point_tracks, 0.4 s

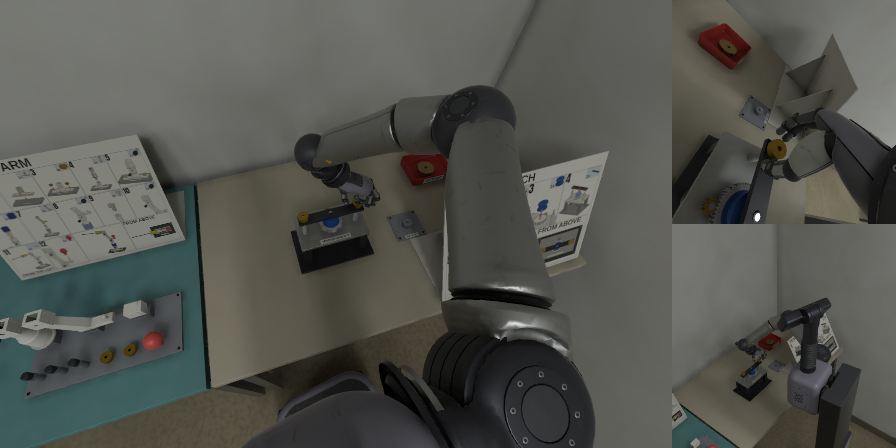R 53 -55 716, 0 52 85, 100 0 0, 38, tips 12 14 104, 20 65 105, 5 65 105, -9 34 55. Base. Head -24 57. Camera 744, 0 -54 -84
0: (360.1, 166.7, 0.613)
1: (344.6, 200.3, 0.716)
2: (368.5, 200.3, 0.715)
3: (0.012, 0.014, 0.104)
4: (0.020, 0.065, 0.105)
5: (0.005, 0.065, 0.105)
6: (-0.009, 0.034, 0.055)
base: (0.000, 0.000, 0.000)
head: (-0.419, 1.002)

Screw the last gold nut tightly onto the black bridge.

0: (359.9, 166.7, 0.612)
1: (350.5, 209.1, 0.701)
2: (361.7, 192.2, 0.728)
3: (0.013, 0.014, 0.105)
head: (-0.419, 0.999)
